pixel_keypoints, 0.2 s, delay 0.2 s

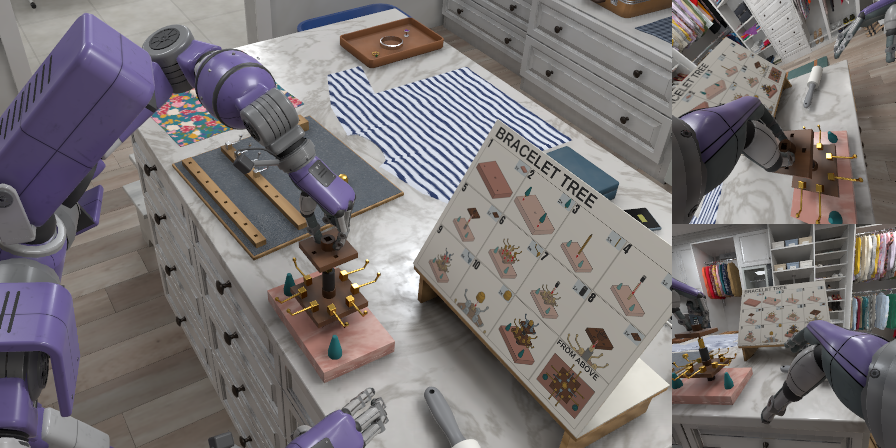R -3 267 1024, 8 0 100, 88 -47 -8, 96, tips 15 -12 123, 21 106 124, 4 106 125, -13 107 122. L -14 26 1206, 2 77 64, -87 -30 38, 8, tips 15 -31 124, 15 -64 125, 7 -45 63, -11 -44 55. Base. Camera 1904, 0 -77 -64

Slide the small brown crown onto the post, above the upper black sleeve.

R489824500t500500500i500500500m500500500r500500500 L489441506485525504496531507t502481494i503519493m500500500r500500500 B500500500
